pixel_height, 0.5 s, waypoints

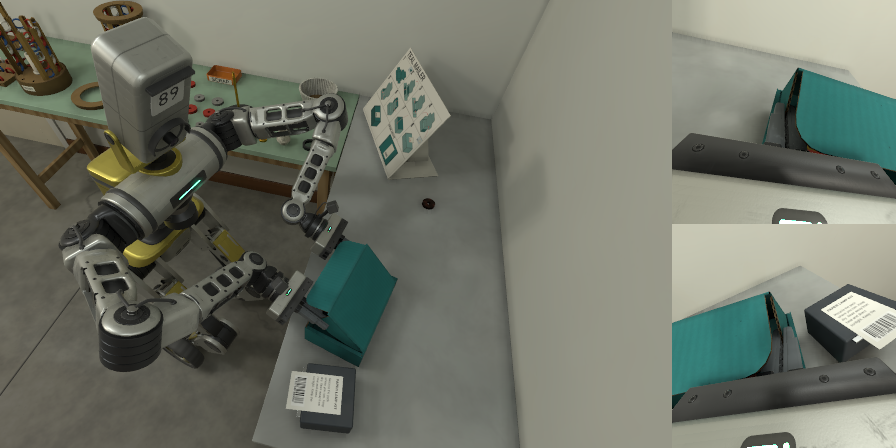R 28 784 326, 83 33 -45, -49 4 -87, 2. L 119 783 508, 86 33 -39, -40 -5 -92, 2. Base. Camera 907, 6 79 61, 100 -7 0

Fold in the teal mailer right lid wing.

R323323111494501489498 L359258111495500489498 B500500500
